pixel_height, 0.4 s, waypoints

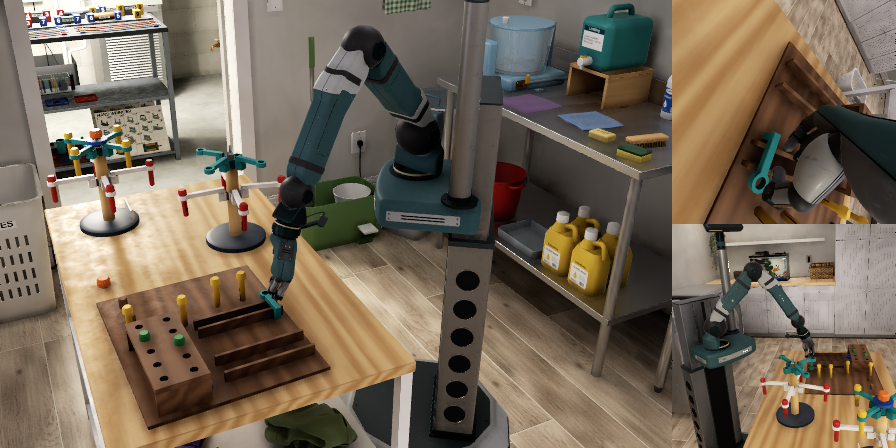R -143 898 1423, -35 87 34, 2 37 -93, 14, tips 17 26 106, 17 68 108, 6 43 74. Base. Camera 978, 0 46 89, 100 0 0

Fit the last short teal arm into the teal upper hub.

R275287076525433507499t500500500i500500500m500500500 B500500500
